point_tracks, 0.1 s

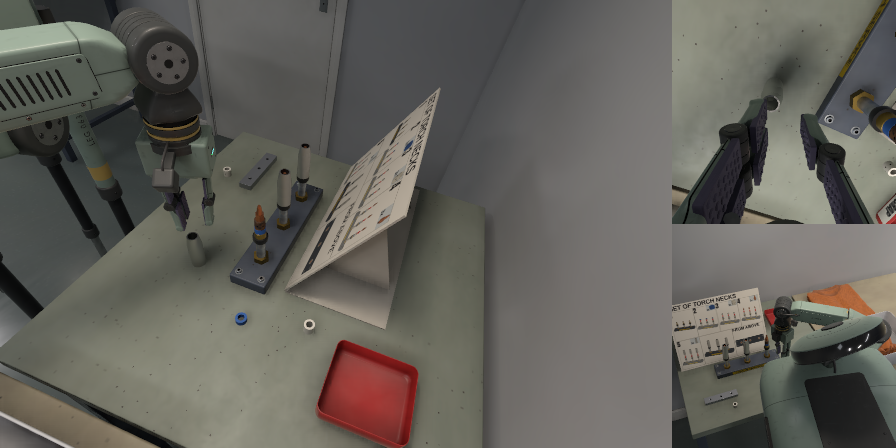R -227 -16 529, -13 69 71, 99 2 17, 28. Base. Camera 526, 14 -69 -71
0: (178.6, 149.5, 0.443)
1: (178.2, 212.5, 0.525)
2: (209.7, 213.1, 0.533)
base: (0.000, 0.000, 0.000)

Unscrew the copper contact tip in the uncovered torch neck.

0: (197.4, 123.7, 0.417)
1: (193.0, 194.4, 0.498)
2: (226.2, 195.0, 0.507)
